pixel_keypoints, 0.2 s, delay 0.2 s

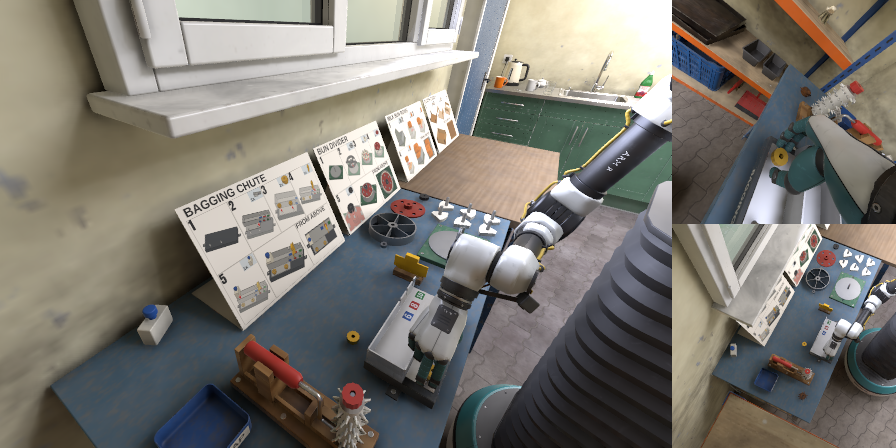R 182 271 568, -4 83 56, -60 43 -68, 32, tips 17 25 124, 25 71 125, 6 72 125, -10 42 57, -22 42 52. Base. Camera 586, 4 -83 -55

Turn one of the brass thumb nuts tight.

R611652503589693511603736491t498497500i499501500m500499500r500499506l501498506 B500500500
